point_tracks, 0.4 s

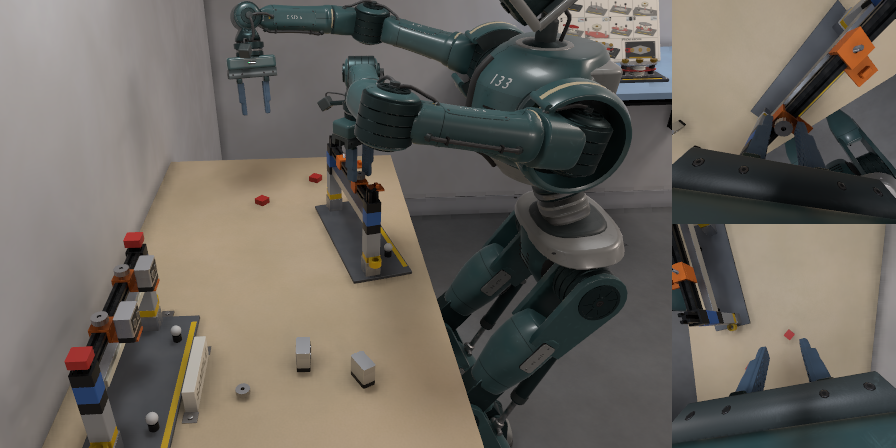R -190 -273 1408, 8 96 27, -96 14 -22, 43. L 49 -107 1232, 1 87 50, 74 -34 58, 31. Base. Camera 734, -1 -86 -51
0: (249.1, 55.7, 1.375)
1: (268.1, 106.8, 1.415)
2: (241.7, 109.4, 1.401)
10: (359.3, 116.0, 1.172)
11: (367.3, 167.7, 1.247)
12: (349.6, 174.9, 1.217)
base: (0.000, 0.000, 0.000)

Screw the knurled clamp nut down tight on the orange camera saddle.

0: (249.2, 55.5, 1.375)
1: (268.2, 106.6, 1.415)
2: (241.8, 109.2, 1.401)
10: (359.0, 116.0, 1.172)
11: (356.4, 166.0, 1.254)
12: (360.7, 176.5, 1.210)
base: (0.000, 0.000, -0.001)
